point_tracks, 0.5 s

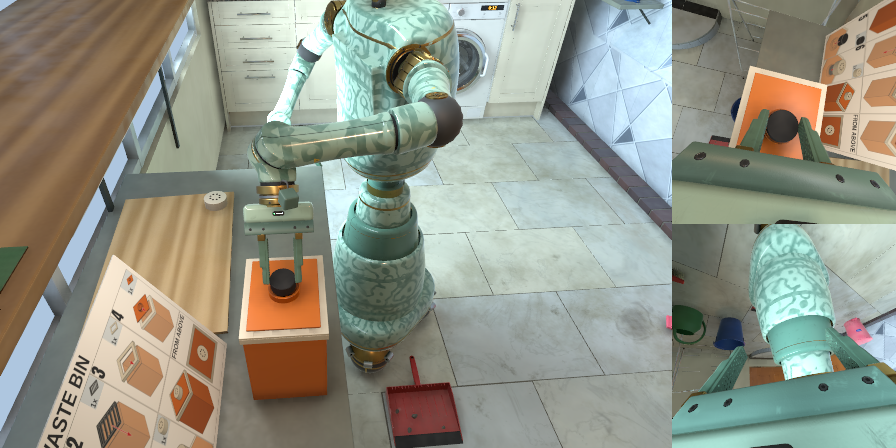R -103 -193 1777, 50 85 18, 63 -50 60, 110. L -90 86 800, 4 99 11, -100 5 -7, 42. Base. Camera 1672, 1 -77 -64
0: (290.7, 142.6, 1.756)
1: (295.5, 178.7, 1.738)
2: (318.7, 163.5, 1.816)
10: (277.6, 203.0, 0.787)
11: (262.8, 275.6, 0.798)
12: (299.8, 273.6, 0.803)
base: (0.000, 0.000, 0.000)

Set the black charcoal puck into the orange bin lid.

0: (290.6, 142.6, 1.756)
1: (295.5, 178.7, 1.739)
2: (318.7, 163.5, 1.816)
10: (277.9, 206.8, 0.798)
11: (264.3, 279.2, 0.801)
12: (298.6, 277.3, 0.805)
base: (0.000, 0.000, 0.001)
